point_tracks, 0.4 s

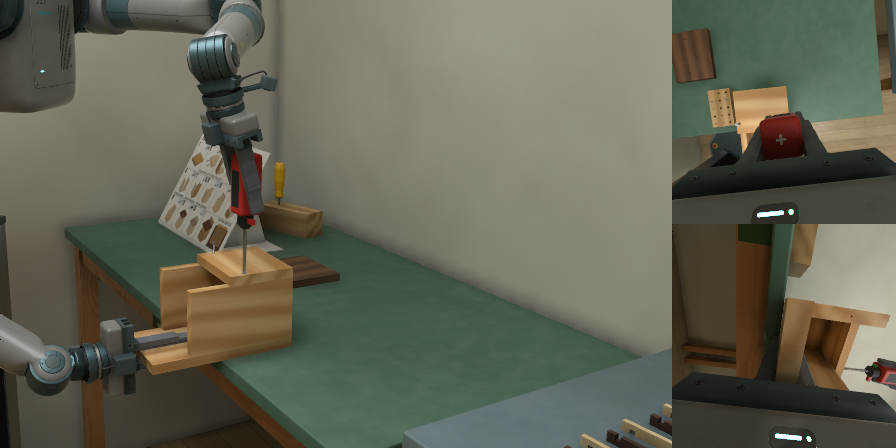R -266 222 1495, 85 -10 51, 3 -97 -25, 18. L -152 -37 1411, 19 91 38, 56 22 -80, 42. Base. Camera 599, 3 -97 -25
0: (128.9, 354.2, 1.434)
1: (192.4, 351.5, 1.500)
2: (192.2, 332.6, 1.490)
10: (232.4, 137.5, 1.365)
11: (256.8, 205.7, 1.386)
12: (240.2, 198.7, 1.436)
base: (0.000, 0.000, 0.000)

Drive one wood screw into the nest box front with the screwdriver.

0: (130.0, 354.0, 1.431)
1: (193.4, 346.4, 1.496)
2: (193.2, 336.4, 1.491)
10: (232.6, 145.5, 1.370)
11: (255.8, 212.7, 1.394)
12: (242.6, 206.7, 1.436)
